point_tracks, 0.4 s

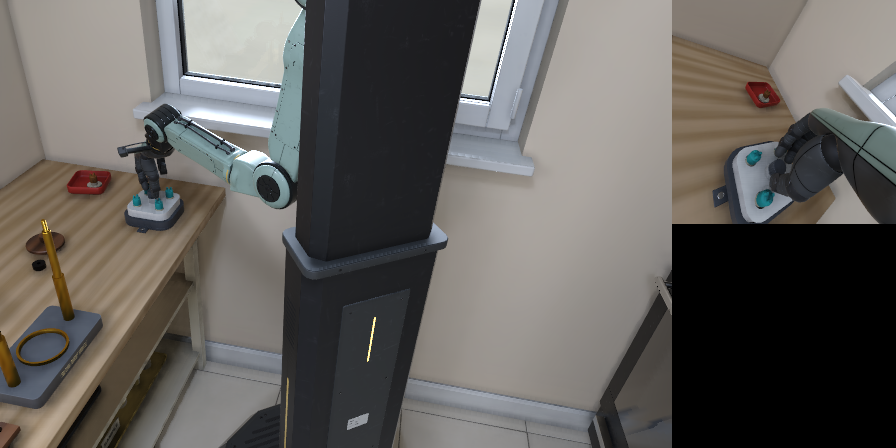R -487 -97 1423, -7 82 56, -52 -51 68, 27, tips 20 32 149, 31 79 150, 8 79 150, -13 49 79. Base. Camera 841, 8 -83 -56
0: (145.2, 145.4, 1.356)
1: (153.7, 190.6, 1.407)
2: (148.5, 182.4, 1.439)
3: (0.020, 0.032, 0.149)
4: (0.031, 0.079, 0.150)
5: (0.008, 0.079, 0.150)
6: (-0.013, 0.049, 0.079)
base: (0.000, 0.000, 0.000)

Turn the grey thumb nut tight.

0: (145.7, 145.3, 1.357)
1: (157.2, 189.4, 1.414)
2: (144.8, 183.6, 1.433)
3: (0.020, 0.033, 0.149)
